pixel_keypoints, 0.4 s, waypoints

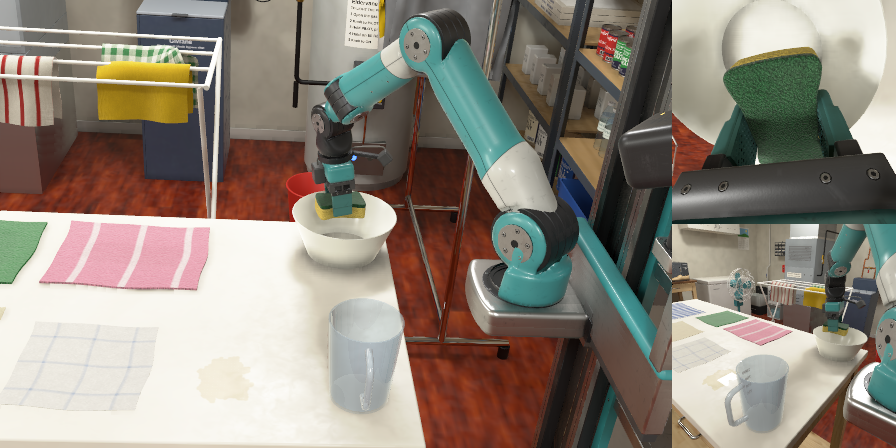R 6 -44 1661, 6 86 51, 23 48 -85, 53. Camera 892, 7 -87 -48

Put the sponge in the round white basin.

R500389511500456509507478513
